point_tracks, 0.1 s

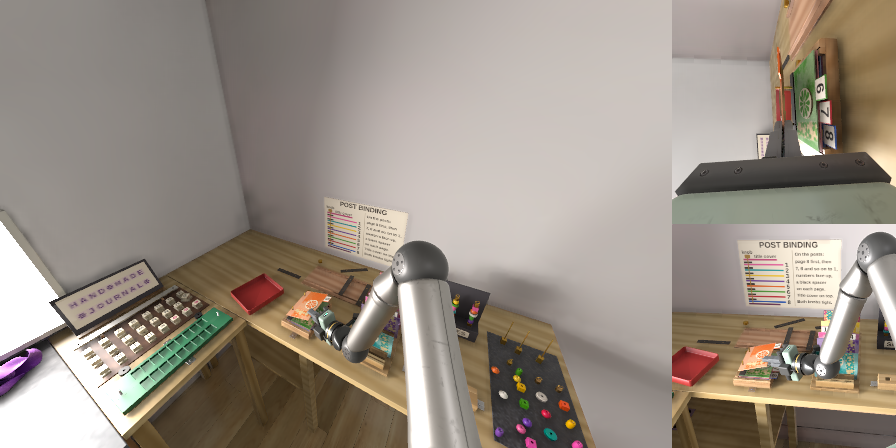R -88 324 811, -64 -14 75, 23 91 36, 2. Base. Camera 736, 0 -89 -46
0: (331.7, 328.8, 0.720)
1: (310.0, 310.1, 0.807)
2: (311.6, 314.7, 0.814)
base: (0.000, 0.000, 0.000)

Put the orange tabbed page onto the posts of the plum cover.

0: (331.6, 330.3, 0.724)
1: (310.1, 312.1, 0.811)
2: (311.7, 316.4, 0.819)
